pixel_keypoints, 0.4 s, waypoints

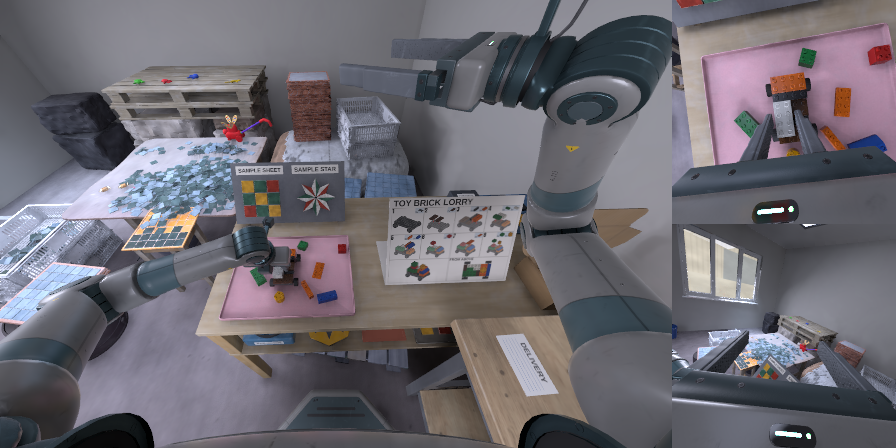R 61 -251 343, -76 -42 49, 64 -62 46, 128. L -193 145 749, -1 38 92, 100 -2 1, 41. Head 0 47. Camera 712, 0 -68 -73

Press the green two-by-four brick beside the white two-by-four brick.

R618265501 L427542473448558474430557477
